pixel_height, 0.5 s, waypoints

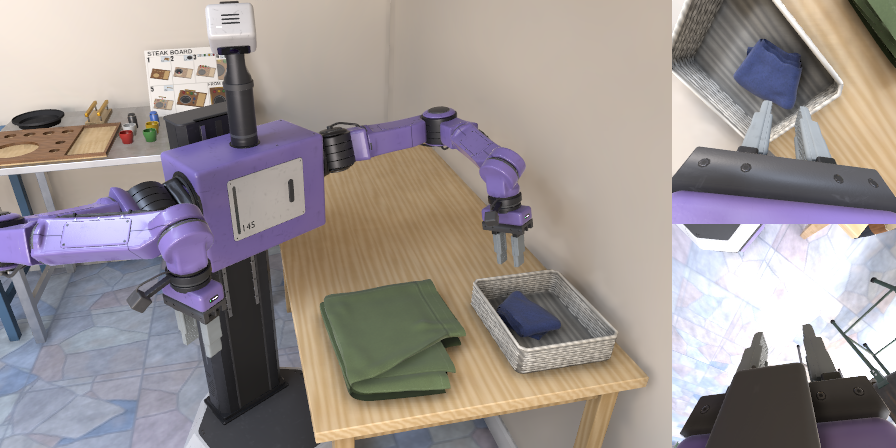R -240 613 703, 0 100 0, 83 0 -56, 45. L 374 669 1024, 17 97 -16, -70 23 68, 30. Base. Camera 815, -1 49 87, 100 2 0

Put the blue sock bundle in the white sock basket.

R201340202500500500500 L518249172511500512500 B500500500
